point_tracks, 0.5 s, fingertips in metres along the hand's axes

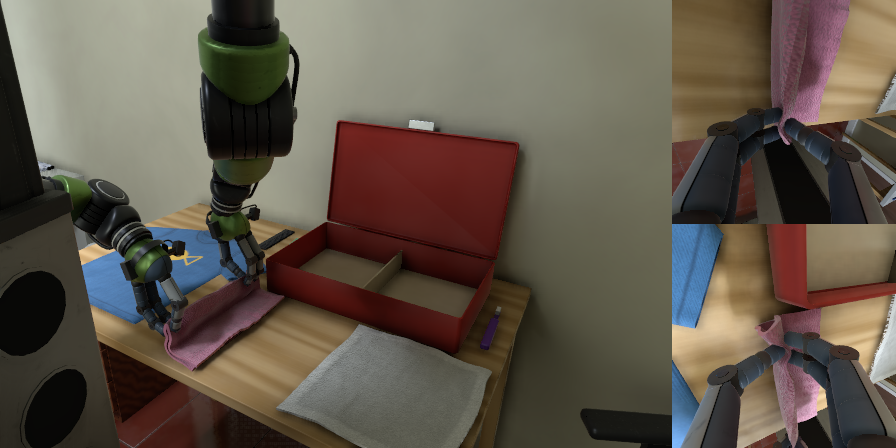R -182 109 963, 28 94 20, 82 -13 -56, 0, tips 0 -7 142, 12 8 145, -12 9 145. L -282 172 806, 28 94 20, 82 -12 -56, 0, tips 0 8 143, 12 -9 144, -12 -9 145. Base. Camera 527, 2 -92 -39
0: (226.7, 221.2, 0.939)
1: (242.6, 276.4, 0.969)
2: (249.5, 275.8, 0.958)
3 thumb: (0.000, -0.007, 0.142)
4 index: (0.012, 0.008, 0.145)
5 middle: (-0.012, 0.009, 0.145)
10: (145.1, 259.0, 0.781)
11: (174.3, 323.5, 0.800)
12: (166.9, 323.6, 0.811)
13 thumb: (0.000, 0.008, 0.143)
14 index: (0.012, -0.009, 0.144)
15 middle: (-0.012, -0.009, 0.145)
base: (0.000, 0.000, 0.000)

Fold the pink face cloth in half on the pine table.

0: (213.3, 230.6, 0.969)
1: (234.2, 283.5, 0.991)
2: (240.5, 281.9, 0.979)
3 thumb: (0.000, 0.009, 0.133)
4 index: (0.012, -0.007, 0.138)
5 middle: (-0.012, -0.006, 0.138)
10: (132.2, 269.2, 0.811)
11: (165.2, 330.2, 0.820)
12: (158.8, 331.4, 0.832)
13 thumb: (0.000, -0.010, 0.133)
14 index: (0.012, 0.005, 0.138)
15 middle: (-0.012, 0.004, 0.139)
